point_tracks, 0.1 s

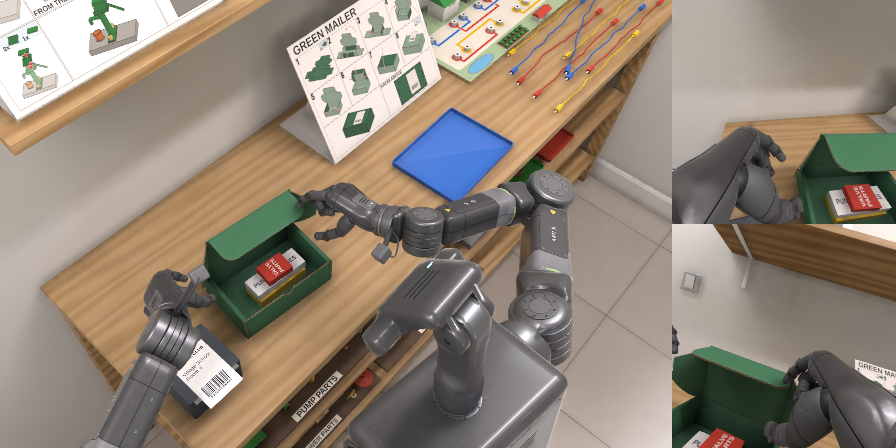R -47 -8 1257, -72 31 62, -51 -85 -16, 35, tips 15 13 124, 15 83 125, 6 43 74, -10 40 66, -21 39 60. L -250 114 1177, 37 4 93, 80 49 -34, 33, tips 15 -14 124, 15 -81 126, 7 -44 74, -10 -40 66, -21 -39 60. Base. Camera 2018, 2 -59 -81
0: (356.7, 197.8, 1.182)
1: (317.5, 231.1, 1.261)
2: (302.7, 206.7, 1.253)
3: (0.015, 0.013, 0.124)
4: (0.015, 0.083, 0.125)
5: (0.006, 0.043, 0.074)
6: (-0.010, 0.040, 0.066)
7: (-0.021, 0.039, 0.060)
10: (152.5, 290.8, 1.066)
11: (205.6, 295.2, 1.168)
12: (183.8, 279.6, 1.186)
13: (0.015, -0.014, 0.124)
14: (0.015, -0.081, 0.126)
15: (0.007, -0.044, 0.074)
16: (-0.010, -0.040, 0.066)
17: (-0.021, -0.039, 0.060)
base: (0.000, 0.000, 0.000)

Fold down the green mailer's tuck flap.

0: (359.2, 188.5, 1.177)
1: (326.3, 229.9, 1.255)
2: (310.1, 206.6, 1.255)
4: (0.014, 0.080, 0.125)
6: (-0.010, 0.040, 0.065)
10: (152.5, 290.8, 1.066)
11: (205.7, 295.3, 1.168)
12: (183.8, 279.6, 1.186)
14: (0.015, -0.081, 0.125)
15: (0.007, -0.043, 0.074)
17: (-0.021, -0.039, 0.059)
